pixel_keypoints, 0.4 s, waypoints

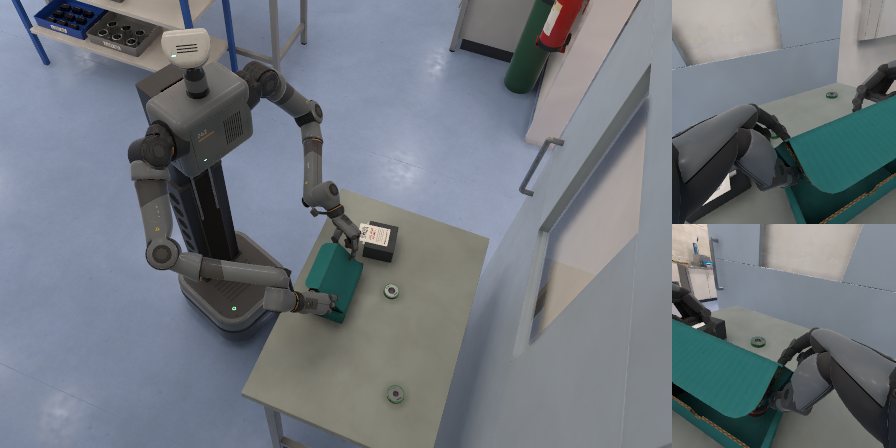R -34 249 1751, 21 12 97, 96 13 -23, 25, tips 17 18 124, 26 75 125, 6 43 74, -13 40 66. L 30 102 1854, -12 90 43, -90 -28 35, 25, tips 17 -18 124, 26 -75 125, 6 -44 74, -13 -40 66. Base. Camera 1712, 5 -56 -83

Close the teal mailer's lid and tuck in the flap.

R476620506480618505490620506t500508499i499493499m500500497r500500497 L513499509502540510509546511t501496499i500506498m500500500r500500500 B500500500
